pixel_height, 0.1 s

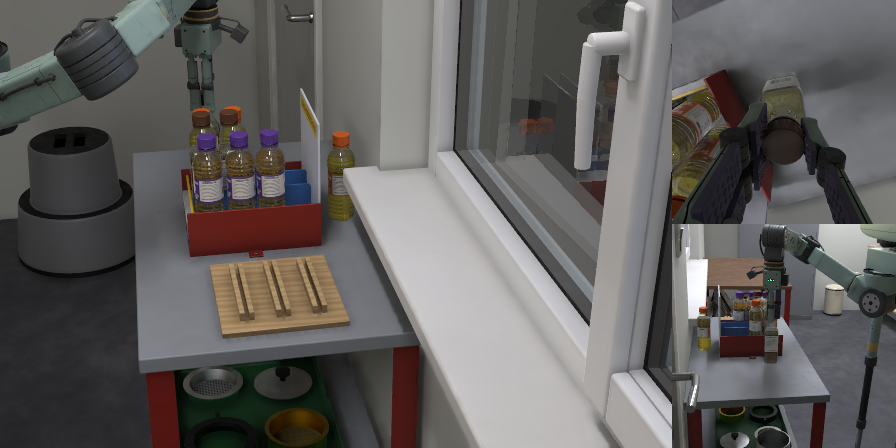R -243 634 1859, 0 100 0, 16 0 99, 27. Base. Camera 816, 0 43 90, 100 0 0

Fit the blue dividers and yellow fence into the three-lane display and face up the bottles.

R211078221500531500492 B500500500
